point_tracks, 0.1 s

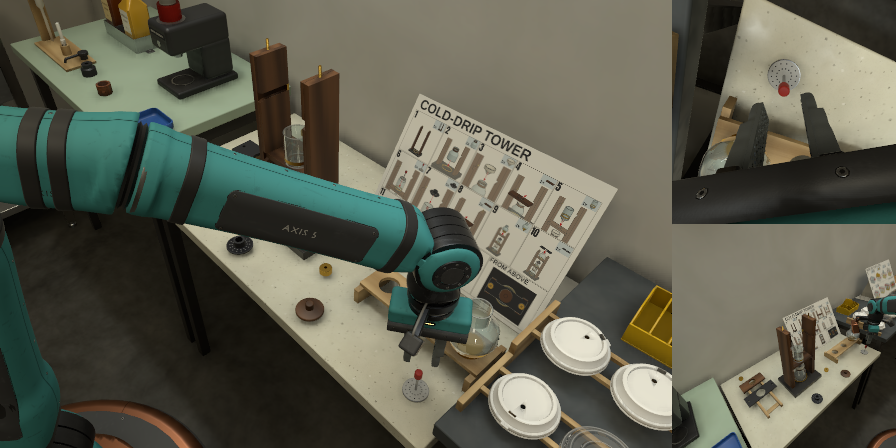R 130 198 828, 0 74 67, -98 -14 16, 31. Base. Camera 804, 0 -75 -67
0: (429.9, 302.6, 0.748)
1: (437.7, 357.0, 0.824)
2: (403.9, 350.8, 0.832)
base: (0.000, 0.000, 0.000)

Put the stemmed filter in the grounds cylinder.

0: (429.1, 306.8, 0.754)
1: (436.9, 360.4, 0.830)
2: (403.4, 354.2, 0.838)
